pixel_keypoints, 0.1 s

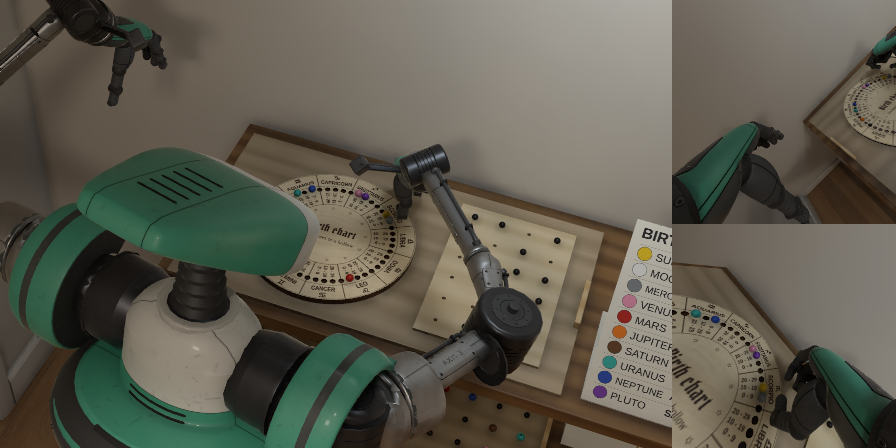R 114 -33 1939, -6 69 72, 2 -72 69, 12, tips 18 28 106, 17 66 108, 7 43 74, -10 40 66, -22 39 60. L -320 -232 1769, -6 69 72, -53 59 -61, 96, tips 15 12 123, 21 -106 124, 4 -106 125, -13 -107 122, -28 -104 102. Base. Camera 1414, 5 -69 -72

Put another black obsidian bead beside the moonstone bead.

R603396502594478503594463501t500499500i500500500m500500500r500500499l501501500 L296192500 B500500500
